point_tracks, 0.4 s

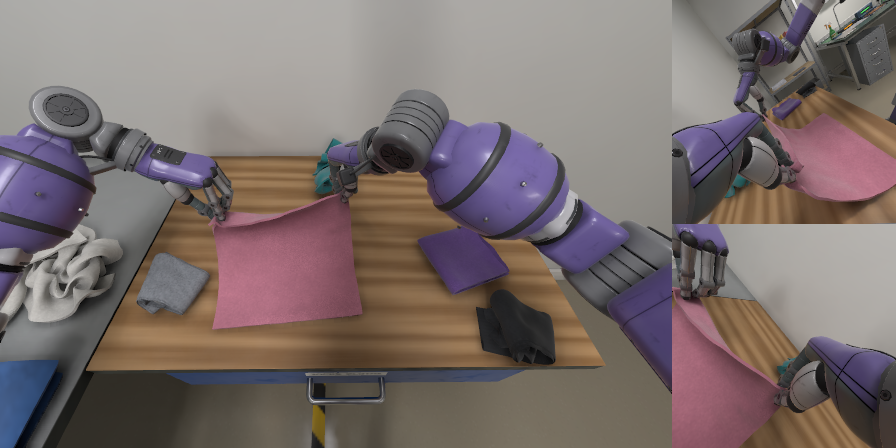R 13 -57 510, -4 60 80, -49 -71 50, 0, tips 15 40 125, 21 52 126, 3 47 126, -12 47 121. L -213 -20 482, 21 63 75, -98 15 14, 0, tips 17 -37 125, 22 -51 126, 4 -48 123, -12 -47 120. Base. Head 0 50. Camera 1302, 0 -64 -77
0: (346.3, 140.0, 0.414)
1: (344.2, 196.6, 0.505)
2: (339.0, 189.7, 0.516)
3: (0.015, 0.040, 0.125)
4: (0.021, 0.052, 0.126)
5: (0.003, 0.047, 0.126)
6: (-0.012, 0.047, 0.121)
10: (172.6, 157.6, 0.392)
11: (211.7, 212.6, 0.483)
12: (221.8, 210.8, 0.481)
13: (0.017, -0.037, 0.125)
14: (0.022, -0.051, 0.126)
15: (0.004, -0.048, 0.123)
16: (-0.012, -0.047, 0.120)
base: (0.000, 0.000, 0.000)
head: (-0.001, 0.871)

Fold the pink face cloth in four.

0: (342.9, 139.9, 0.440)
1: (341.1, 192.9, 0.533)
2: (336.5, 186.2, 0.543)
3: (0.018, 0.063, 0.115)
4: (0.019, 0.036, 0.119)
5: (0.005, 0.040, 0.122)
10: (179.6, 154.9, 0.418)
11: (215.2, 207.4, 0.510)
12: (224.9, 205.7, 0.507)
13: (0.019, -0.068, 0.111)
14: (0.019, -0.031, 0.117)
15: (0.005, -0.044, 0.122)
head: (-0.002, 0.868)
